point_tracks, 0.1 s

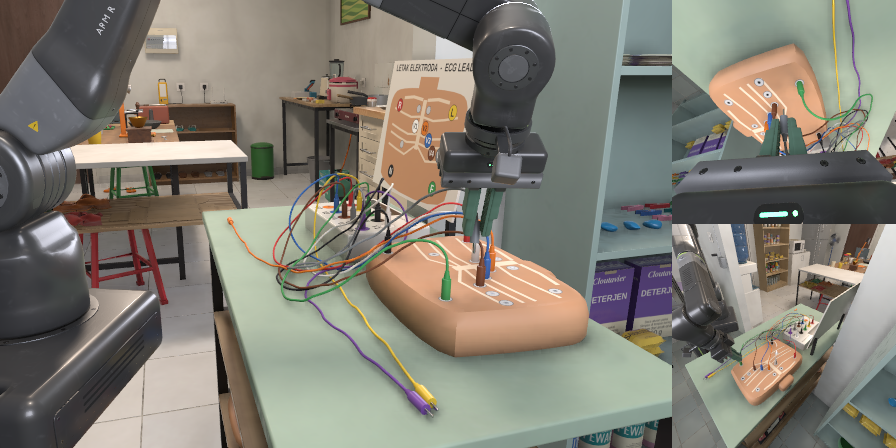R 176 1 703, 1 76 65, -100 -1 3, 10. Camera 342, 0 -96 -26
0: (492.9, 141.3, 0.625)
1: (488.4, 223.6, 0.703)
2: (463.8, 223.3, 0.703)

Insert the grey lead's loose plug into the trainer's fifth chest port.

0: (512.0, 170.5, 0.633)
1: (501.5, 243.4, 0.717)
2: (485.5, 243.1, 0.718)
